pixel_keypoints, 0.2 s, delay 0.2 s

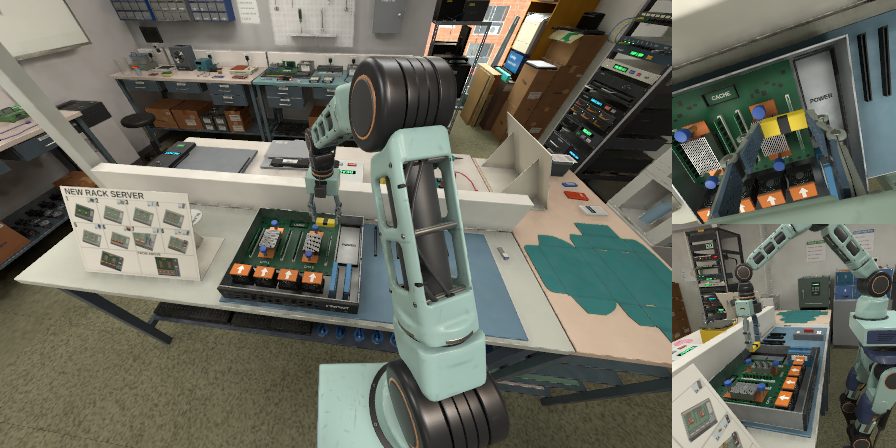R -36 -24 779, 1 69 73, 99 11 -12, 67. Base. Head -1 47. Camera 698, 0 -68 -73

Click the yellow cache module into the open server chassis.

R465437567459475558478478562 B500500500
